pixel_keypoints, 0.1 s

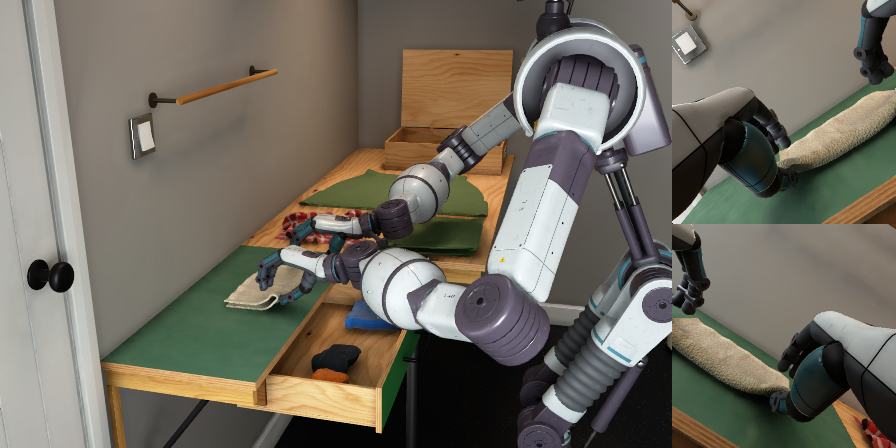R -79 88 1881, -60 74 32, -79 -61 -8, 32, tips 22 32 153, 30 84 154, 6 84 154. L -136 152 1699, -55 68 49, 72 68 -13, 32, tips 22 -32 153, 30 -84 154, 6 -84 154. Base. Camera 1491, -2 -95 -31

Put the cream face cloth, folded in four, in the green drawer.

R500492497478551497465535497t500500500m500501500 L472540495452601496438581495t500500500i500500500m500499499 B500500500
